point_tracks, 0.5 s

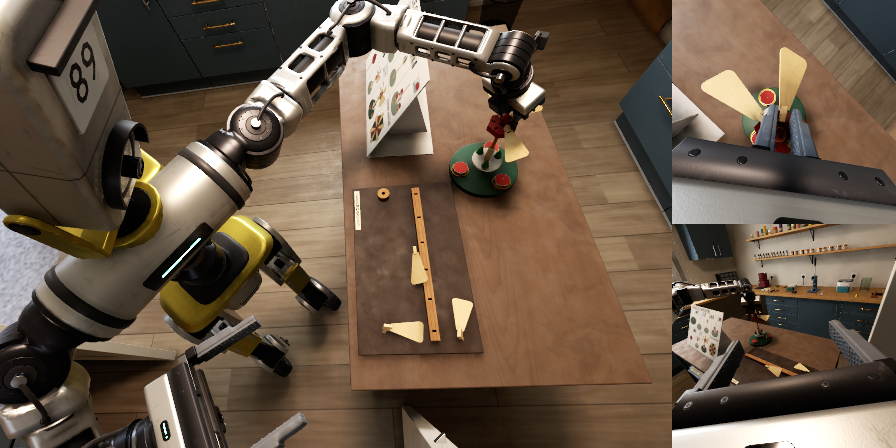R -74 162 360, 84 -51 20, 52 64 -56, 110. L 395 -248 723, 50 15 86, 54 72 -44, 17. Base. Camera 793, -14 -44 -89
0: (165.6, 439.4, 0.336)
1: (246.3, 322.1, 0.396)
2: (294.6, 428.7, 0.323)
10: (511.0, 83.1, 0.620)
11: (519.4, 115.9, 0.715)
12: (506.4, 106.4, 0.731)
base: (0.000, 0.000, 0.000)

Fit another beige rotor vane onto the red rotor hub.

0: (165.6, 439.3, 0.336)
1: (246.3, 322.1, 0.396)
2: (294.6, 428.6, 0.323)
10: (513.5, 72.3, 0.594)
11: (527.1, 111.4, 0.683)
12: (503.4, 94.5, 0.711)
